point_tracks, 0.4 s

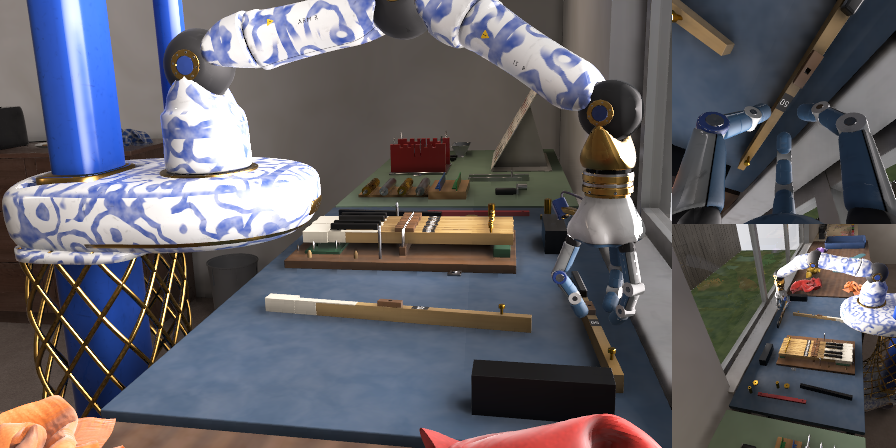R 344 108 886, 5 97 23, 98 0 -19, 34, tips 0 -25 146, 21 13 146, -21 12 147. Base. Camera 1137, -5 -97 -23
0: (605.3, 215.6, 0.859)
1: (579.5, 305.9, 0.891)
2: (623.4, 306.8, 0.881)
3: (0.000, -0.025, 0.146)
4: (0.021, 0.013, 0.146)
5: (-0.021, 0.012, 0.147)
base: (0.000, 0.000, 0.000)

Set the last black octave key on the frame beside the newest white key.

0: (603.2, 235.2, 0.864)
1: (586.8, 324.5, 0.894)
2: (612.3, 325.1, 0.888)
3: (0.000, -0.013, 0.146)
4: (0.011, 0.006, 0.146)
5: (-0.012, 0.007, 0.147)
